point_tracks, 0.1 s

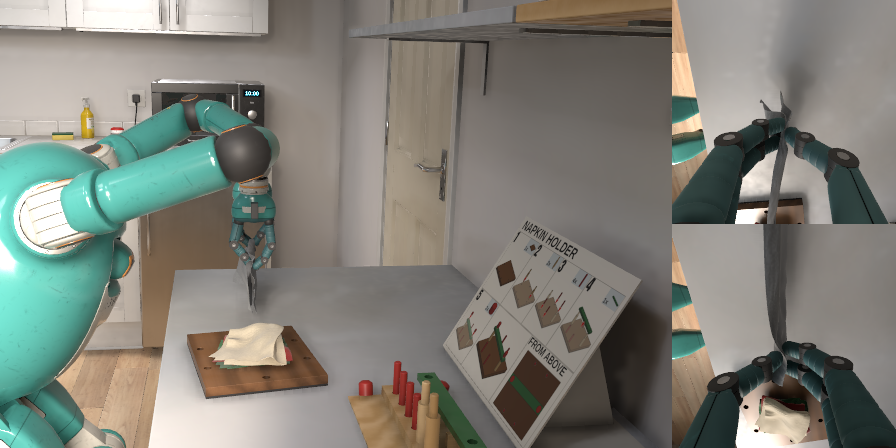R -171 78 1580, -2 98 22, 99 -1 15, 0, tips 0 -9 145, 12 6 147, -12 4 146. L -195 36 1765, -3 97 22, 99 -1 15, 0, tips 0 8 145, 12 -6 146, -12 -10 146. Base. Camera 559, 3 -98 -22
0: (252.9, 204.1, 1.553)
1: (248.1, 260.6, 1.578)
2: (257.8, 260.5, 1.581)
3: (0.000, -0.009, 0.145)
4: (0.012, 0.006, 0.147)
5: (-0.012, 0.004, 0.146)
10: (251.5, 187.8, 1.738)
11: (255.7, 238.4, 1.767)
12: (247.0, 238.5, 1.764)
13: (0.000, 0.008, 0.145)
14: (0.012, -0.006, 0.146)
15: (-0.012, -0.010, 0.146)
base: (0.000, 0.000, 0.000)

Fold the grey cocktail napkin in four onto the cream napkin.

0: (248.5, 205.6, 1.552)
1: (243.7, 262.1, 1.577)
2: (253.4, 261.9, 1.580)
3: (0.000, 0.005, 0.138)
4: (0.012, -0.006, 0.141)
5: (-0.012, -0.006, 0.141)
10: (247.4, 189.2, 1.737)
11: (251.5, 239.9, 1.765)
12: (242.9, 239.9, 1.762)
13: (0.000, -0.006, 0.138)
14: (0.012, 0.004, 0.141)
15: (-0.012, 0.001, 0.142)
